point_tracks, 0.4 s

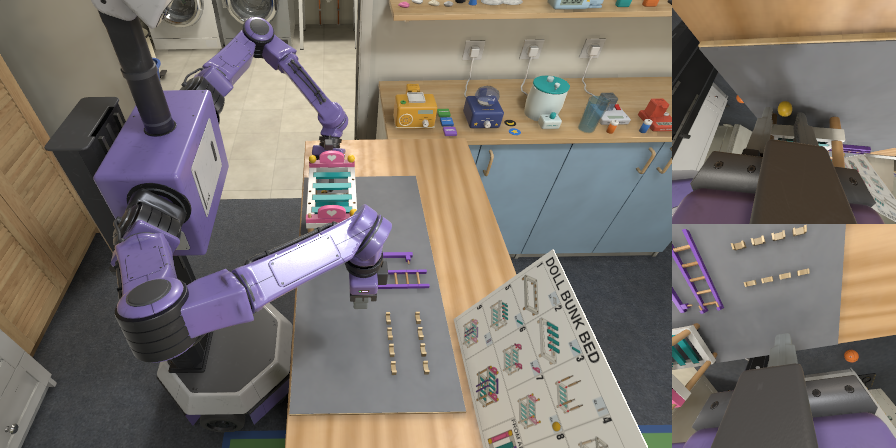R 50 158 864, 1 69 72, 1 72 -69, 0. L -36 -116 1331, -13 97 21, 97 17 -18, 33. Base. Camera 926, -1 -69 -72
0: (361.8, 264.3, 0.777)
1: (359.5, 296.9, 0.871)
2: (360.0, 305.3, 0.857)
10: (328.4, 146.8, 1.306)
11: (331.7, 186.9, 1.327)
12: (315.3, 184.3, 1.336)
base: (0.000, 0.000, 0.000)

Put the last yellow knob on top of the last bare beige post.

10: (327.7, 152.2, 1.310)
11: (331.0, 192.1, 1.331)
12: (314.6, 189.4, 1.340)
